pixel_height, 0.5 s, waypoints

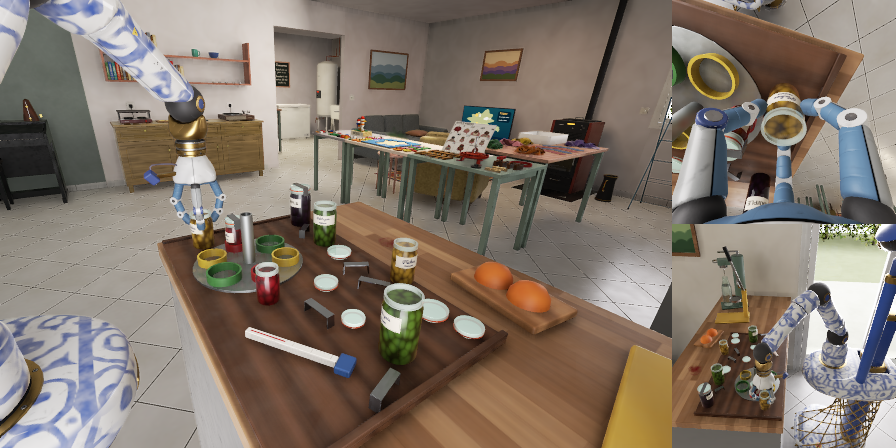R -302 289 711, 0 100 0, -34 0 94, 43, tips 0 -30 146, 25 15 146, -25 15 146. Base. Camera 366, 1 38 93, 100 -3 0

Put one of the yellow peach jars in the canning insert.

R201208119500512500484t500518493i479488490m522487490 B500500500
